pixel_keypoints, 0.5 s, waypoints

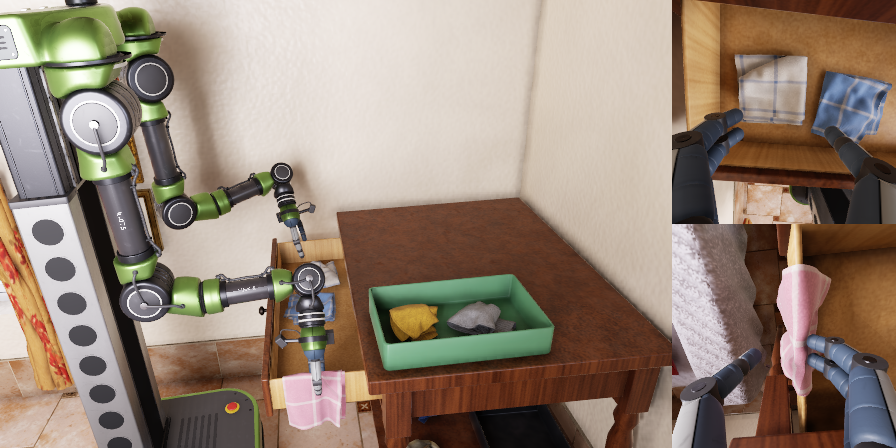R -43 359 1175, 6 89 45, -8 -44 89, 49, tips 0 -34 146, 12 33 147, -12 33 146. L -116 70 1662, 26 86 44, 8 43 -90, 90, tips 0 54 146, 12 -53 147, -12 -52 147. Base. Camera 1542, -5 -90 -43

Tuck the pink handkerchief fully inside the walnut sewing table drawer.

R478675505481750508481721502t500500500i500501500m500500500 L453483500464543497464518503t500500500i500500500m500500500
